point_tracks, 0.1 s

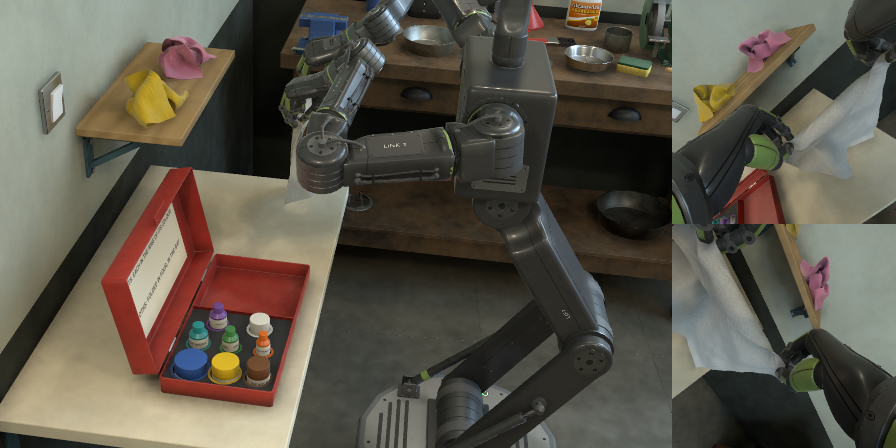R -56 -325 2146, -29 55 78, -95 -9 -29, 0, tips 16 46 122, 23 55 124, 4 51 123, -10 43 56, -22 41 51. L -79 -216 1973, -22 79 57, 93 35 -13, 0, tips 19 -45 121, 26 -58 125, 5 -51 122, -10 -43 56, -22 -42 51. Base. Camera 1965, 5 -85 -53
0: (325.6, 45.5, 2.052)
1: (315.0, 82.5, 2.149)
2: (306.7, 81.4, 2.143)
3: (0.016, 0.046, 0.122)
4: (0.023, 0.055, 0.124)
5: (0.004, 0.051, 0.123)
6: (-0.010, 0.043, 0.056)
7: (-0.022, 0.041, 0.051)
10: (309.2, 70.9, 1.905)
11: (302.1, 122.6, 1.972)
12: (293.4, 119.4, 1.975)
13: (0.019, -0.045, 0.121)
14: (0.026, -0.058, 0.125)
15: (0.005, -0.051, 0.122)
16: (-0.010, -0.043, 0.056)
17: (-0.022, -0.042, 0.051)
base: (0.000, 0.000, 0.000)

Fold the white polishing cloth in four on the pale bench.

0: (325.8, 44.7, 2.051)
1: (315.2, 81.7, 2.148)
2: (306.8, 80.6, 2.142)
3: (0.020, 0.074, 0.107)
4: (0.020, 0.040, 0.118)
5: (0.005, 0.039, 0.116)
7: (-0.021, 0.041, 0.051)
10: (309.3, 70.9, 1.905)
11: (302.1, 122.5, 1.972)
12: (293.4, 119.3, 1.975)
13: (0.019, -0.070, 0.108)
14: (0.021, -0.042, 0.118)
15: (0.005, -0.044, 0.118)
17: (-0.021, -0.041, 0.052)
